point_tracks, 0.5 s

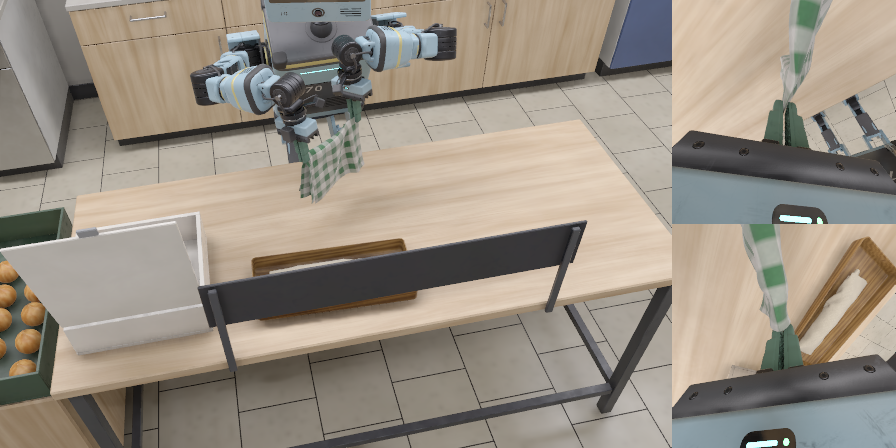R -88 -183 1741, 17 76 63, 77 30 -56, 3. L 58 -315 1866, 13 77 62, -78 -31 55, 5. Base. Camera 1386, -3 -70 -71
0: (293.9, 118.7, 1.666)
1: (299.9, 155.4, 1.748)
2: (306.1, 157.3, 1.735)
10: (349.8, 78.9, 1.792)
11: (351.3, 115.2, 1.873)
12: (358.0, 117.0, 1.859)
base: (0.000, 0.000, 0.000)

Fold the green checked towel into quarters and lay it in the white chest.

0: (283.6, 107.4, 1.674)
1: (290.1, 146.0, 1.751)
2: (294.8, 148.9, 1.732)
10: (356.8, 80.7, 1.754)
11: (359.5, 119.3, 1.827)
12: (363.6, 121.3, 1.813)
